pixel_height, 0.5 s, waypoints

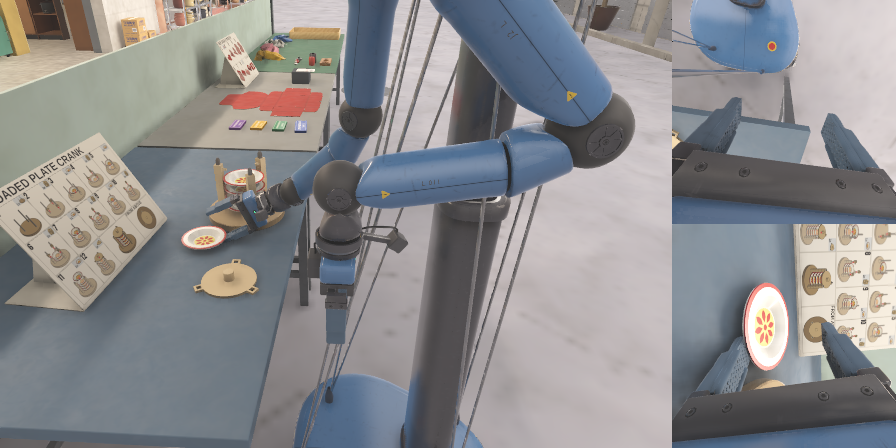R -312 628 1076, -91 38 -17, -37 -93 -7, 84. L 9 491 562, 0 100 0, -6 0 -100, 94. Base. Camera 681, 1 50 87, 100 -1 0

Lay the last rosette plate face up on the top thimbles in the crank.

R218224053500500500454 L336312190500500500500 B500500500
